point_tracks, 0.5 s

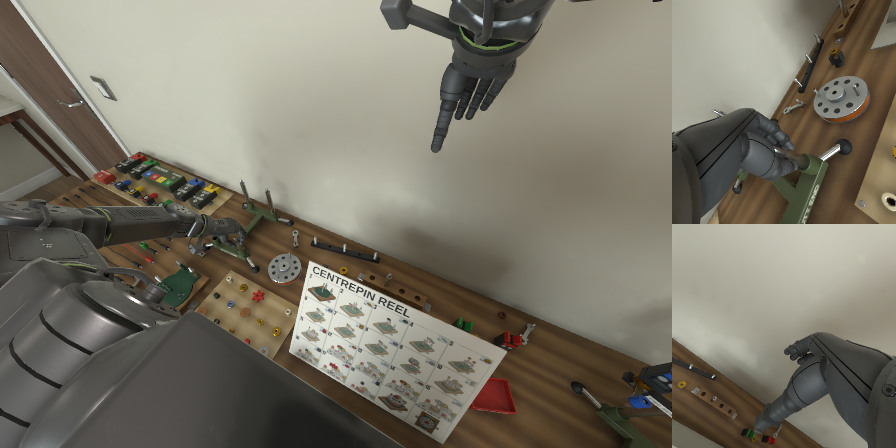R 149 -132 338, 0 64 77, 47 -68 57, 81, tips 13 -10 103, 18 89 104, 3 90 105, -11 90 102, -24 88 86. L -318 59 807, 2 60 80, -82 47 -33, 8, tips 12 -27 104, 19 -48 105, 5 -48 105, -9 -36 47, -18 -35 43. Base. Head 28 50. Camera 1584, 0 -64 -77
0: (486.6, 10.0, 0.246)
1: (436.0, 143.6, 0.309)
2: (452.8, 109.5, 0.366)
3: (0.013, -0.010, 0.103)
4: (0.018, 0.089, 0.104)
5: (0.003, 0.090, 0.105)
6: (-0.011, 0.090, 0.102)
7: (-0.024, 0.088, 0.086)
10: (222.2, 218.7, 0.710)
11: (232.3, 243.6, 0.802)
12: (240.6, 239.3, 0.811)
13: (0.012, -0.027, 0.104)
14: (0.019, -0.048, 0.105)
15: (0.005, -0.048, 0.105)
16: (-0.009, -0.036, 0.047)
17: (-0.018, -0.035, 0.043)
base: (0.000, 0.000, 0.000)
head: (0.493, 0.873)

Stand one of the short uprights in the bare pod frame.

0: (487.0, 10.0, 0.246)
1: (436.3, 143.6, 0.309)
2: (453.0, 109.6, 0.366)
10: (222.7, 219.9, 0.714)
11: (233.9, 243.9, 0.807)
12: (239.8, 240.8, 0.814)
13: (0.013, -0.044, 0.098)
14: (0.017, -0.039, 0.101)
15: (0.004, -0.041, 0.102)
16: (-0.009, -0.036, 0.046)
